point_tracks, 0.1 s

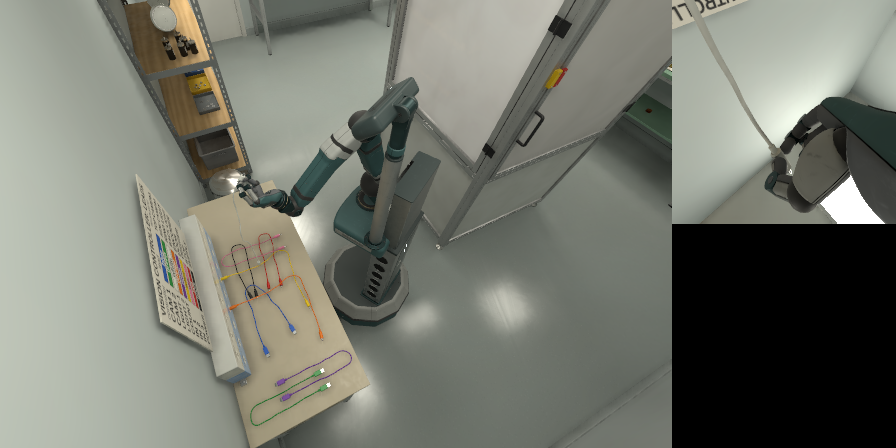R -280 -133 897, -54 -70 -47, -5 58 -81, 2, tips 19 34 107, 19 57 108, 7 46 62. Base. Camera 1283, 1 -54 -84
0: (265.6, 206.9, 0.954)
1: (240.0, 175.5, 0.906)
2: (237.7, 179.0, 0.888)
3: (0.019, 0.034, 0.107)
4: (0.019, 0.057, 0.108)
5: (0.007, 0.046, 0.062)
base: (0.000, 0.000, 0.000)

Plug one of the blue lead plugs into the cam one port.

0: (265.6, 207.2, 0.954)
1: (240.0, 175.9, 0.906)
2: (237.9, 179.2, 0.890)
3: (0.019, 0.038, 0.105)
4: (0.019, 0.053, 0.106)
5: (0.007, 0.045, 0.062)
